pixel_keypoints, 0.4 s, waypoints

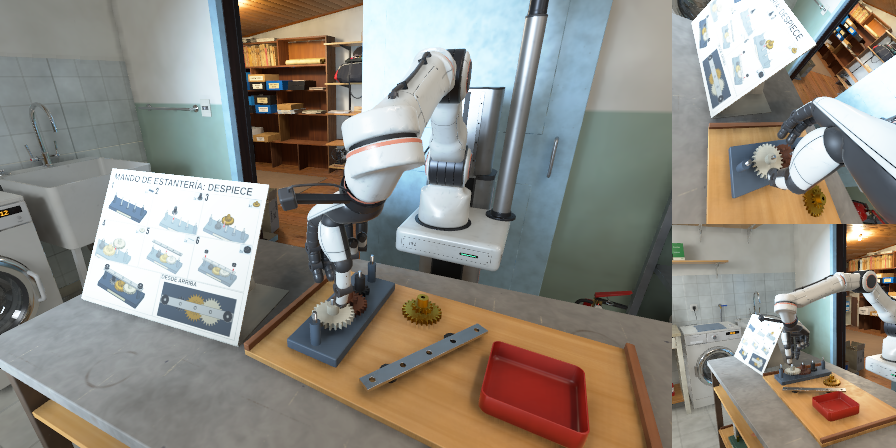R -7 103 603, 2 93 38, -35 -35 87, 61, tips 21 25 177, 33 107 178, 9 107 178, -14 57 93, -30 55 84. Base. Camera 1306, -2 -92 -38

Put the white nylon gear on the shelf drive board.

R494503504502611518491583491t500512500i500490501m500489500r500500500l500500500 B500500500
